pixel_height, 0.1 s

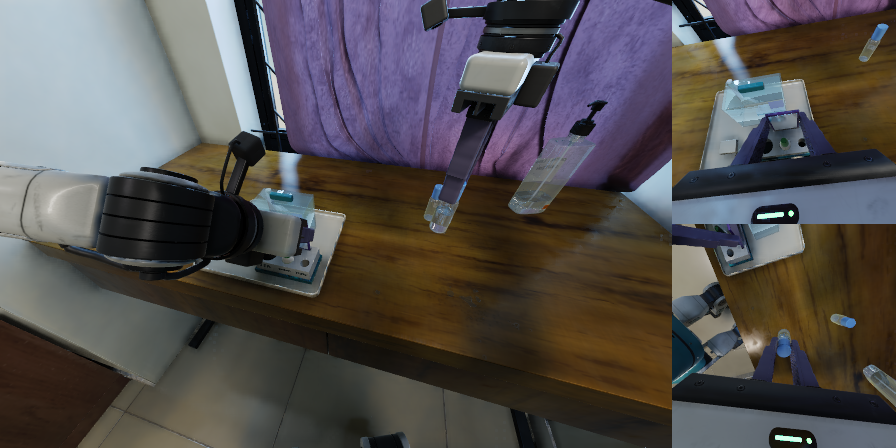R 177 187 287, 0 100 1, 63 0 78, 24. L -81 291 302, 18 71 68, 97 0 -26, 55. Base. Head -6 42. Camera 380, 0 67 74, 100 0 0

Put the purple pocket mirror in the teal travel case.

R452188193500500500476 L292233082500500500495 B500500500
